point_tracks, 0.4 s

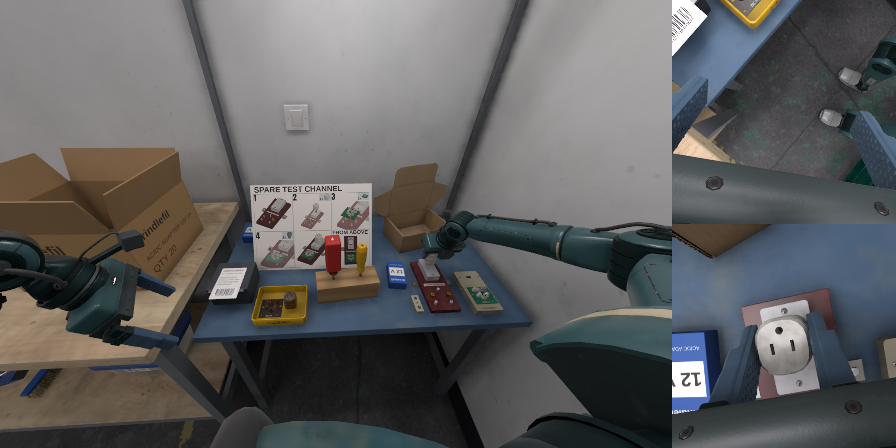R 320 104 758, -1 48 88, 100 -4 4, 35. L -306 162 405, 38 58 72, 53 50 -69, 110. Camera 1412, 0 -81 -59
0: (445.4, 239.1, 0.653)
1: (421.5, 254.2, 0.757)
2: (437.5, 253.5, 0.759)
10: (88.1, 287.8, 0.319)
11: (166.6, 343.6, 0.361)
12: (165.5, 287.7, 0.450)

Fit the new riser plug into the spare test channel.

0: (445.0, 240.7, 0.655)
1: (426.3, 255.3, 0.760)
2: (432.2, 255.1, 0.761)
10: (88.0, 287.8, 0.319)
11: (166.5, 343.7, 0.361)
12: (165.4, 287.7, 0.450)
